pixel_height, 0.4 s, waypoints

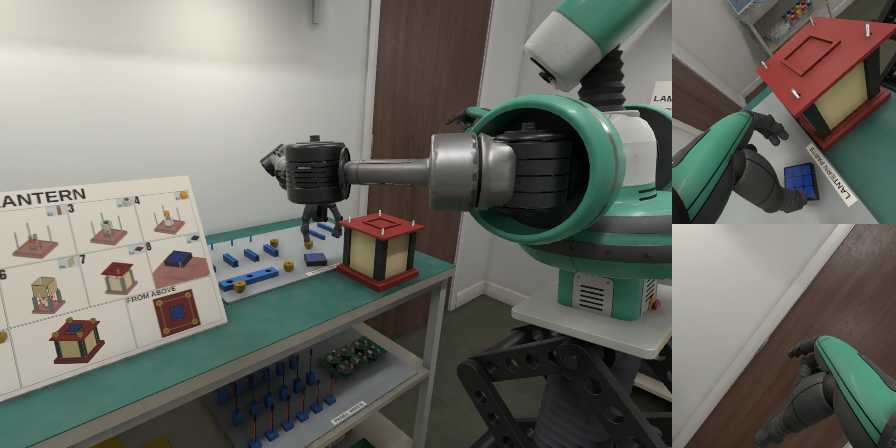R 400 87 1273, -40 76 51, -47 -65 60, 72, tips 16 -12 123, 15 106 123, 6 44 74, -10 40 66, -21 39 59. L -24 326 929, 5 100 -6, -86 2 -51, 68, tips 15 -5 124, 23 -88 125, 6 -88 125, -10 -40 66, -21 -39 59. Base. Camera 416, 1 30 95, 100 -4 0

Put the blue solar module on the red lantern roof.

R457134330500500500499t500500500m500500500l500500500 L315247049508536505499t500500500i500500500m500500500l500500500
